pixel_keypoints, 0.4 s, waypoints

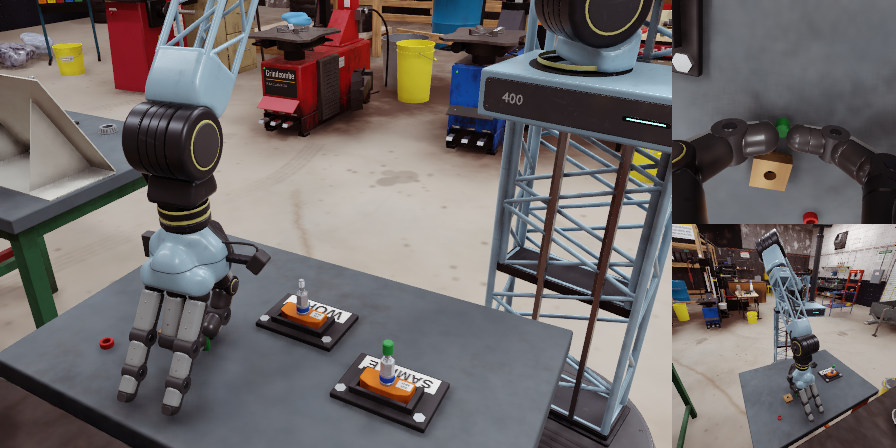R -174 154 779, 2 89 46, -35 44 -83, 5, tips 0 -16 158, 30 117 164, 0 12 160, -30 117 164. Camera 1353, -2 -89 -46

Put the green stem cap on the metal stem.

R359520483373634482367647486t500505497i500494505m500494497r500494504
